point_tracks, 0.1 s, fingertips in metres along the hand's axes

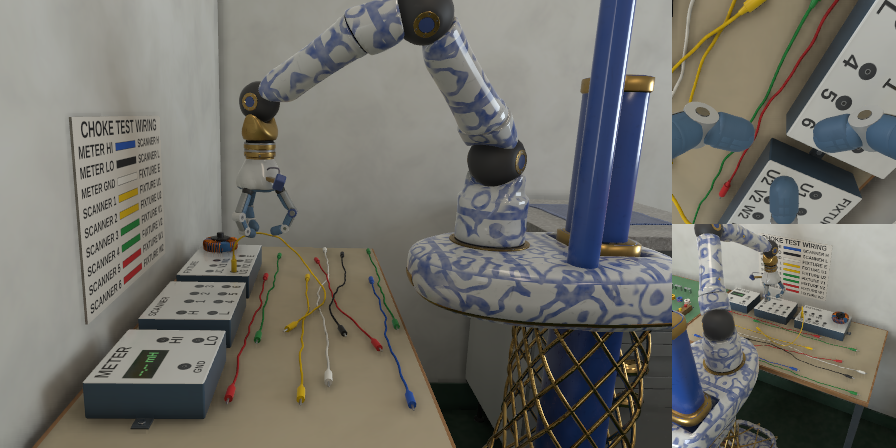R -148 20 993, -3 97 23, -100 -3 -2, 38, tips 0 -27 133, 23 14 133, -24 14 133. Base. Camera 1210, 3 -98 -21
0: (259.0, 172.1, 0.966)
1: (274.2, 233.7, 0.994)
2: (244.3, 233.0, 0.993)
3 thumb: (0.000, -0.027, 0.133)
4 index: (0.023, 0.014, 0.133)
5 middle: (-0.024, 0.014, 0.133)
base: (0.000, 0.000, 0.000)

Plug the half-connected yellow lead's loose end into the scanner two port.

0: (263.0, 178.2, 0.943)
1: (277.6, 242.3, 0.962)
2: (249.7, 239.3, 0.978)
5 middle: (-0.023, 0.014, 0.132)
